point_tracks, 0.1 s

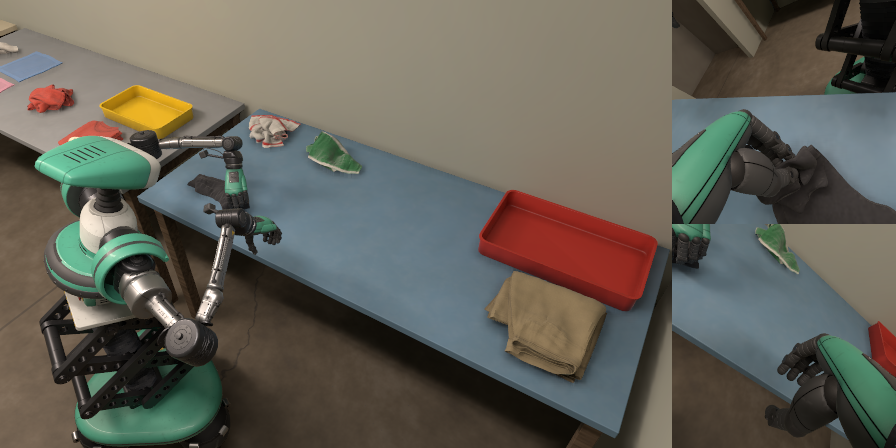R -224 61 1591, 2 73 68, 54 -58 61, 40, tips 15 19 124, 21 74 125, 4 75 126, -12 75 122, -28 77 109. L -370 -70 1928, -4 69 73, -13 -72 68, 3, tips 15 -36 126, 22 -54 127, 3 -53 127, -13 -48 122, -27 -49 109. Base. Camera 1296, -3 -73 -68
0: (254.7, 213.7, 1.509)
1: (253.3, 249.9, 1.573)
2: (266.0, 237.5, 1.609)
3: (0.015, 0.019, 0.124)
4: (0.021, 0.074, 0.125)
5: (0.004, 0.075, 0.126)
6: (-0.012, 0.075, 0.122)
7: (-0.028, 0.077, 0.109)
10: (228.9, 178.8, 1.841)
11: (232.3, 201.4, 1.936)
12: (232.3, 205.8, 1.920)
13: (0.015, -0.036, 0.126)
14: (0.022, -0.054, 0.127)
15: (0.003, -0.053, 0.127)
16: (-0.013, -0.048, 0.122)
17: (-0.027, -0.049, 0.109)
base: (0.000, 0.000, 0.000)

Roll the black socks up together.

0: (254.9, 213.8, 1.509)
1: (253.5, 249.9, 1.573)
2: (266.1, 237.5, 1.610)
3: (0.015, 0.018, 0.125)
10: (228.5, 174.3, 1.846)
11: (232.0, 199.7, 1.932)
12: (231.9, 203.2, 1.917)
13: (0.016, -0.055, 0.119)
14: (0.020, -0.043, 0.122)
15: (0.004, -0.047, 0.124)
16: (-0.012, -0.047, 0.122)
